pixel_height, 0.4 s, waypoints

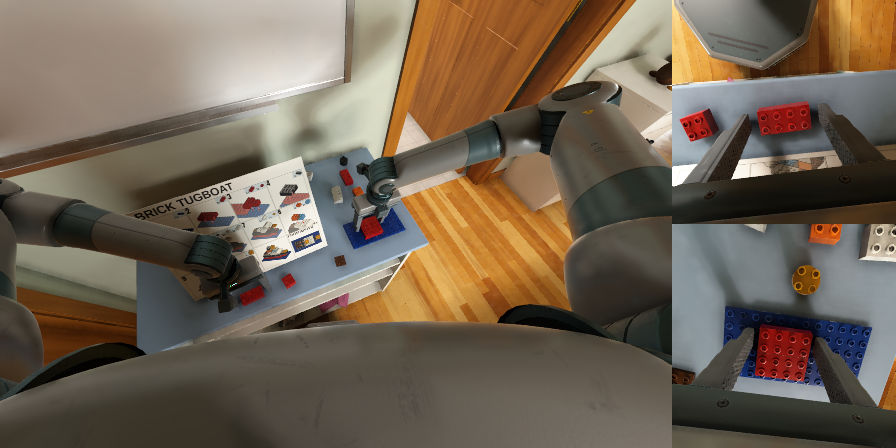R 109 699 395, -3 100 7, 93 0 37, 77. L -242 705 160, 3 100 -6, -90 0 -45, 88. Base. Head -5 61. Camera 724, 0 87 49, 100 0 0

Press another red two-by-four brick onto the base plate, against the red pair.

R368222024 L251294019500500501465 B500500500
